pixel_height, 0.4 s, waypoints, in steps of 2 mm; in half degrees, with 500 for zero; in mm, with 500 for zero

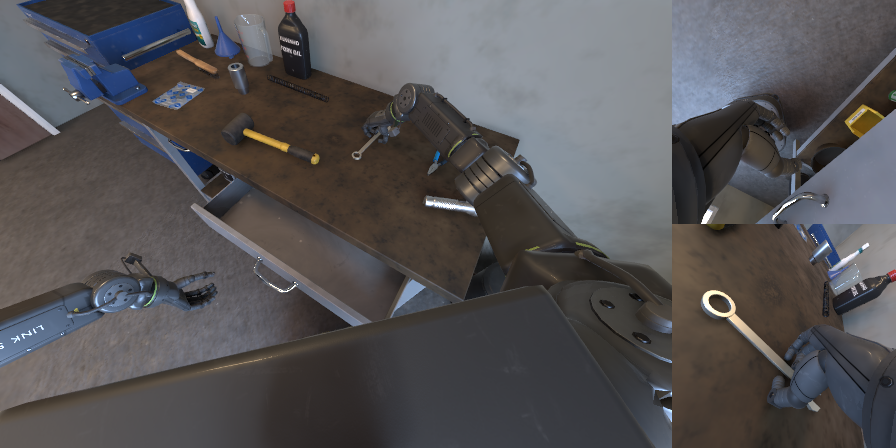R 129 498 620, 8 99 11, -79 0 61, 15, tips 14 20 91, 14 59 91, 6 36 62, -8 34 56, -18 33 51. L -334 590 172, 67 48 56, 27 -87 42, 34, tips 13 -16 104, 17 -62 105, 4 -63 105, -11 -63 102, -23 -65 92. Camera 1377, 0 86 51, 100 0 0

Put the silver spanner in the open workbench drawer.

R374139439500500500493t501505500i501495500m500500500r500500499l500500499 L209280393t500500500i501500500m500499500r500500500l500500500
